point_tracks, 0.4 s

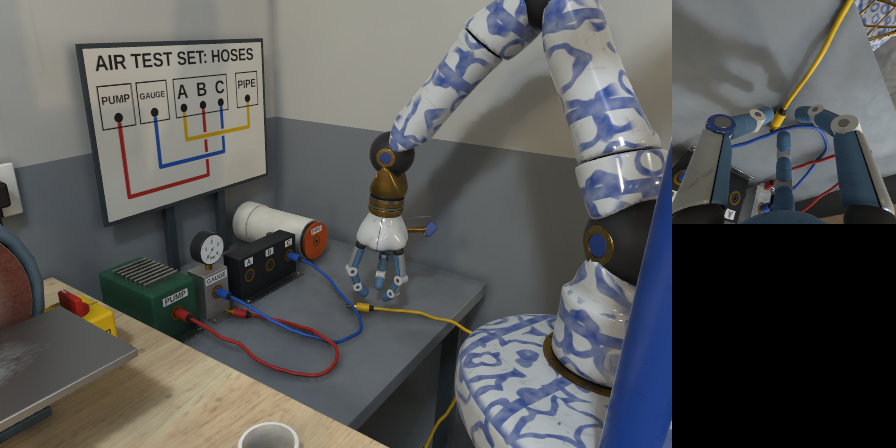R 74 117 971, -7 93 37, -27 33 -90, 29, tips 0 -22 147, 20 11 146, -19 11 147. Base. Camera 506, 1 -93 -36
0: (382.5, 226.5, 0.927)
1: (378.1, 281.7, 0.993)
2: (372.6, 293.6, 0.949)
3: (0.000, -0.022, 0.147)
4: (0.020, 0.011, 0.146)
5: (-0.019, 0.011, 0.147)
base: (0.000, 0.000, 0.000)

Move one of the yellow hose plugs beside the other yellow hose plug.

0: (384.0, 246.4, 0.932)
1: (378.1, 300.7, 0.995)
2: (375.4, 311.6, 0.958)
3: (0.000, -0.017, 0.147)
4: (0.016, 0.009, 0.146)
5: (-0.015, 0.009, 0.147)
